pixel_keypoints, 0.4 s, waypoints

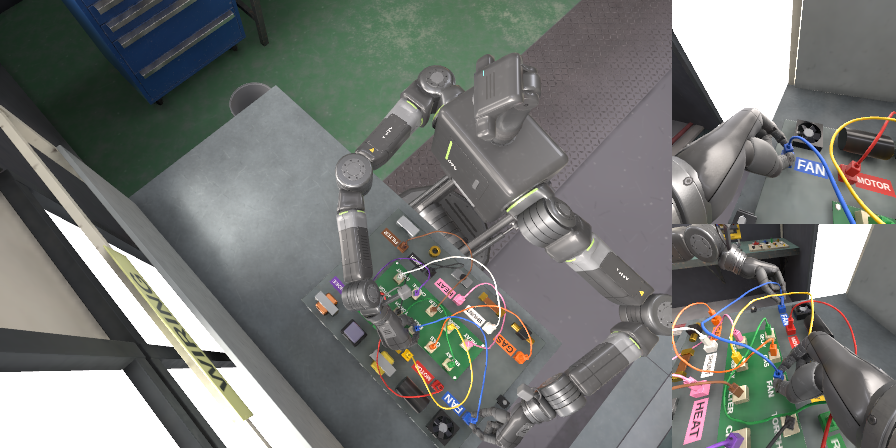R 209 281 1062, 59 10 80, 22 93 -29, 3, tips 15 32 124, 16 56 125, 6 45 64, -10 43 56, -22 41 51. L 347 490 996, -58 13 81, 26 -91 33, 1, tips 15 -36 124, 16 -60 125, 7 -45 64, -10 -43 57, -22 -42 52. Base. Camera 1169, -1 -33 -94

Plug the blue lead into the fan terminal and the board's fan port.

R554653513576652506576661508t501511497i501491497m500500499r500500500l501499501 L681798514636785506637795508t500491497i501509497m500500500r499500499l500500500 B500500500
